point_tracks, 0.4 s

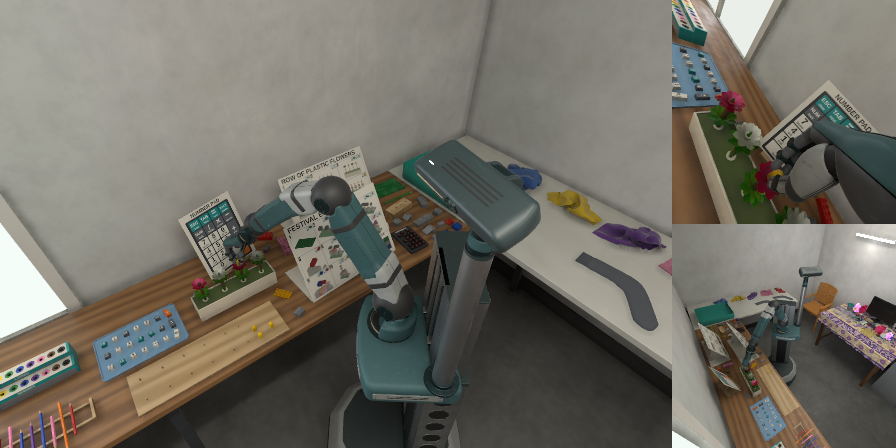R -345 128 1413, 3 75 66, -86 -32 40, 7, tips 16 35 124, 24 56 125, 6 57 126. Base. Camera 1192, -3 -75 -66
0: (230.0, 234.5, 1.333)
1: (239.8, 260.6, 1.408)
2: (234.0, 257.9, 1.419)
3: (0.016, 0.035, 0.124)
4: (0.024, 0.056, 0.125)
5: (0.006, 0.057, 0.126)
base: (0.000, 0.000, 0.000)

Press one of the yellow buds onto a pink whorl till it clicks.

0: (232.1, 237.6, 1.343)
1: (240.4, 263.0, 1.420)
2: (236.1, 260.8, 1.427)
3: (0.016, 0.050, 0.119)
4: (0.023, 0.050, 0.123)
5: (0.006, 0.049, 0.123)
